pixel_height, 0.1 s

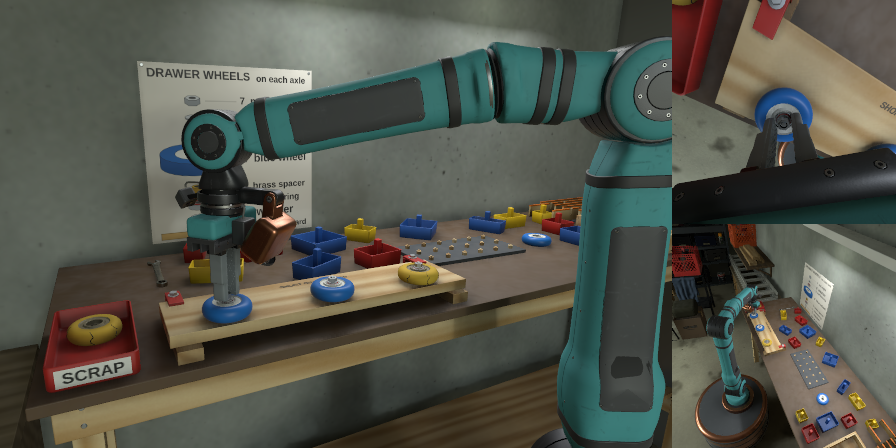R -163 263 652, 0 100 0, 37 0 93, 19. Base. Camera 345, 0 24 97, 100 -1 0

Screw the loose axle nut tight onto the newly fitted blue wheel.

R225288083500500500481 B500500500
